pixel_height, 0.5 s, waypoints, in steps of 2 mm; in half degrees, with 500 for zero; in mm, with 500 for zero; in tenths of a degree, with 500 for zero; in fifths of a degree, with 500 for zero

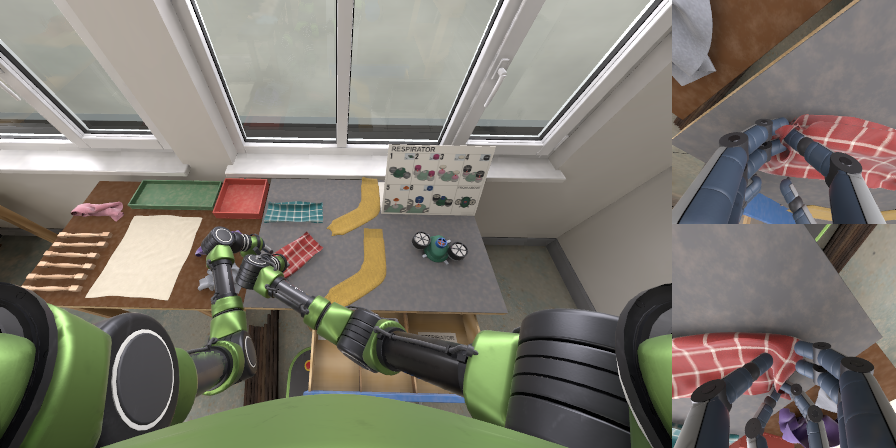R -221 848 311, -19 98 7, -68 -7 -73, 23, tips 0 -21 145, 12 20 146, -12 20 146. L -272 868 368, 21 96 -17, 65 0 76, 0, tips 0 8 144, 12 -4 148, -12 -2 145. Base. Head 0 57. Camera 1651, 0 84 54, 100 0 0

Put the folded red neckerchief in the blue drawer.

R275277392499503499501t500499500i500501500m500501500 L265263392495499496500t500476486i500523487m500518490 B500500500
